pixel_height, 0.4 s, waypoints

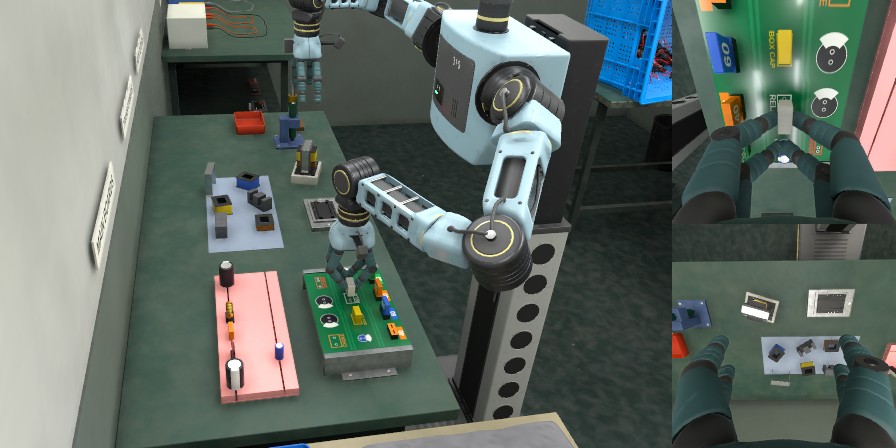R -51 549 1520, 0 100 0, 19 0 -98, 112, tips 19 -66 131, 19 66 131, -19 66 131, -19 -66 131. L 56 752 1026, -1 100 0, -98 -1 -18, 8, tips 19 13 130, 19 -11 131, -19 -6 130, -19 4 130. Base. Camera 826, 2 52 85, 100 -4 0

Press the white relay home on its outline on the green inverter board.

R305088277500500500500 L348278072500499500492t500483492i500528484m500525483r500474482 B500500500
